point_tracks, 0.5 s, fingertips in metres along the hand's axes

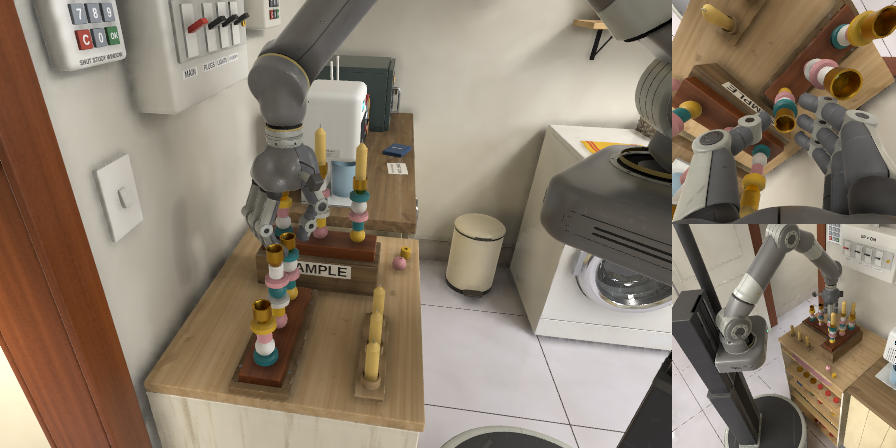R -86 20 765, -2 87 49, -85 25 -47, 35, tips 0 -30 175, 30 27 178, 0 28 178, -30 28 178. Base. Camera 564, 2 -87 -48
0: (285.2, 172.7, 0.707)
1: (300.9, 230.1, 0.778)
2: (273.9, 237.9, 0.752)
3 thumb: (0.000, -0.030, 0.175)
4 index: (0.030, 0.027, 0.178)
5 middle: (0.000, 0.028, 0.178)
6 ring: (-0.030, 0.028, 0.178)
base: (0.000, 0.000, 0.000)

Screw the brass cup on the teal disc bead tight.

0: (285.1, 172.8, 0.707)
1: (294.7, 232.0, 0.772)
2: (280.4, 236.0, 0.758)
3 thumb: (0.000, -0.007, 0.168)
4 index: (0.030, 0.014, 0.175)
5 middle: (0.000, 0.014, 0.174)
6 ring: (-0.030, 0.015, 0.175)
